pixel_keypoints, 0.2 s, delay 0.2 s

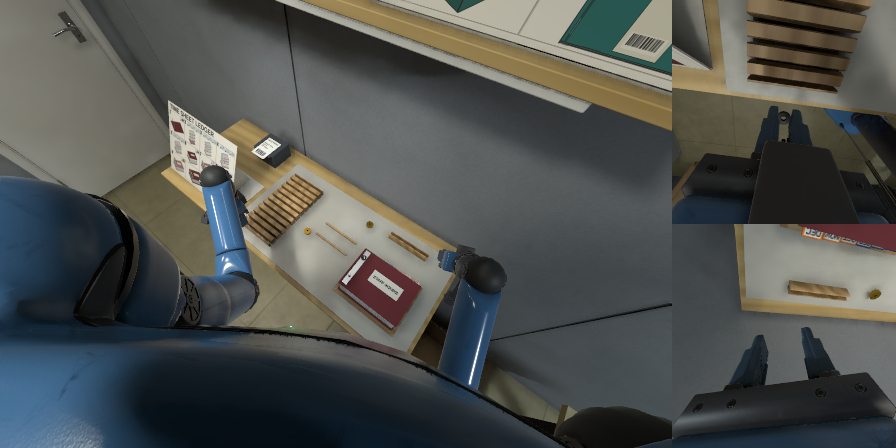R 331 98 729, 16 -2 99, -96 -24 15, 44. L -332 -12 886, 0 50 87, 75 57 -33, 16. Base. Head 17 60. Camera 887, 0 -50 -86

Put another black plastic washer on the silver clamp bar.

R627561500 L421481455432514461429505459 B500500500
